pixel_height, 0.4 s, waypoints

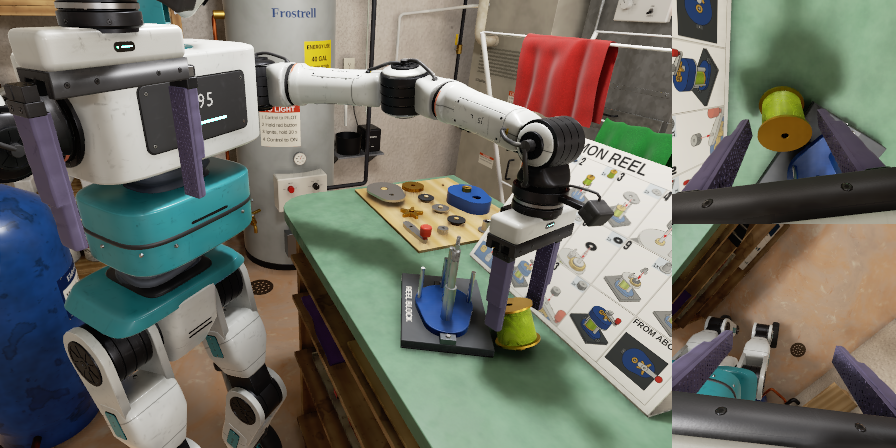R -194 186 397, 0 100 0, -53 0 -85, 128. L 278 412 530, 2 100 -3, -85 0 -53, 84. Base. Camera 476, 1 45 89, 100 -1 0

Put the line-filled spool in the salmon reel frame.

L512327032500497499500 B500500500
